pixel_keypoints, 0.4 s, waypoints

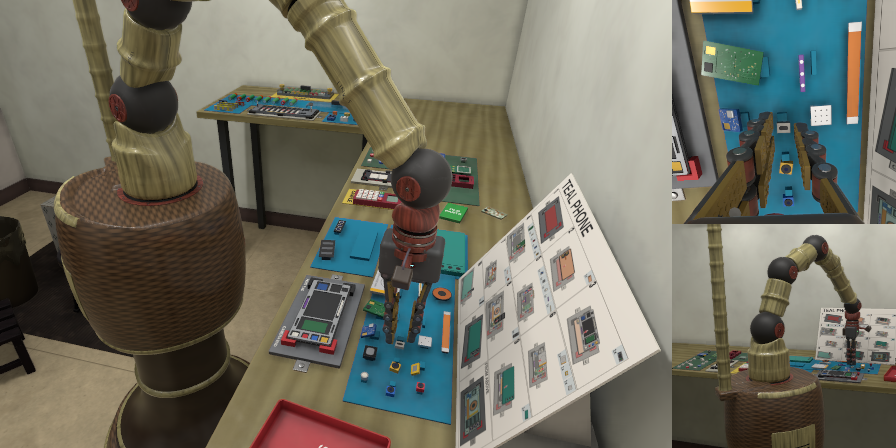R 111 176 761, -2 86 52, 96 16 -23, 21. Camera 577, 2 -86 -51

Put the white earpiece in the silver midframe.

R570585513552664512575672512
